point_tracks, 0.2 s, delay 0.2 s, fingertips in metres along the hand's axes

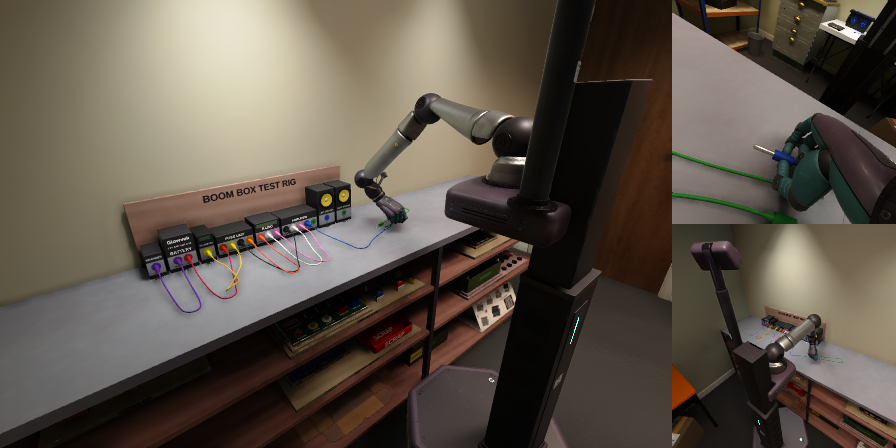R 257 -6 1296, 24 76 60, 77 23 -60, 0, tips 18 35 106, 19 57 107, 7 45 63, -10 42 57, -22 42 51. Base. Camera 515, -3 -92 -38
0: (392.3, 198.6, 1.223)
1: (393.8, 221.1, 1.302)
2: (398.1, 222.2, 1.290)
3 thumb: (0.018, 0.035, 0.106)
4 index: (0.019, 0.057, 0.107)
5 middle: (0.007, 0.045, 0.063)
6 ring: (-0.010, 0.042, 0.057)
7 little: (-0.022, 0.042, 0.051)
base: (0.000, 0.000, 0.000)

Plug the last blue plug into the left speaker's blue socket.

0: (383.5, 188.1, 1.174)
1: (375.8, 210.9, 1.259)
2: (380.6, 212.0, 1.256)
3 thumb: (0.019, 0.048, 0.099)
4 index: (0.021, 0.044, 0.100)
5 middle: (0.007, 0.045, 0.062)
6 ring: (-0.010, 0.043, 0.055)
7 little: (-0.022, 0.042, 0.050)
